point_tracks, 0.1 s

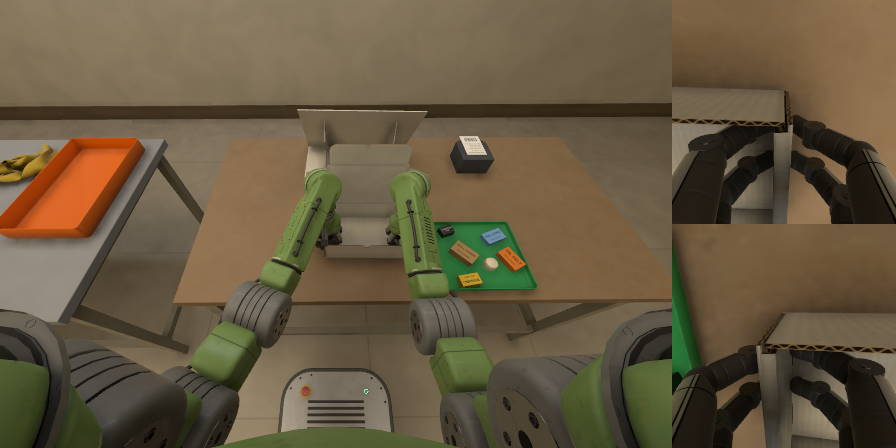R 214 57 819, 14 57 81, -99 8 12, 8, tips 19 -12 144, 18 12 143, -18 12 143, -18 -12 144. L -33 56 817, 0 57 82, -100 0 0, 8, tips 19 10 146, 18 -14 147, -18 -14 146, -18 10 147. Base. Head 0 55. Camera 737, 0 -57 -82
0: (405.1, 219.0, 0.722)
1: (406.6, 240.4, 0.817)
2: (397.7, 241.1, 0.821)
3: (0.019, -0.012, 0.144)
4: (0.018, 0.012, 0.143)
5: (-0.018, 0.012, 0.143)
6: (-0.018, -0.012, 0.144)
10: (323.3, 218.4, 0.718)
11: (320.3, 240.5, 0.817)
12: (329.1, 240.5, 0.817)
13: (0.019, 0.010, 0.146)
14: (0.018, -0.014, 0.147)
15: (-0.018, -0.014, 0.146)
16: (-0.018, 0.010, 0.147)
base: (0.000, 0.000, 0.000)
head: (0.000, 0.961)

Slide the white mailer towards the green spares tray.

0: (405.1, 218.9, 0.721)
1: (408.2, 240.2, 0.817)
2: (396.1, 241.1, 0.821)
3: (0.019, -0.020, 0.145)
4: (0.018, 0.020, 0.145)
5: (-0.018, 0.019, 0.145)
6: (-0.018, -0.020, 0.145)
10: (323.2, 218.5, 0.718)
11: (318.5, 240.5, 0.817)
12: (330.8, 240.5, 0.817)
13: (0.019, 0.020, 0.146)
14: (0.018, -0.022, 0.147)
15: (-0.018, -0.022, 0.146)
16: (-0.018, 0.021, 0.147)
head: (0.001, 0.961)
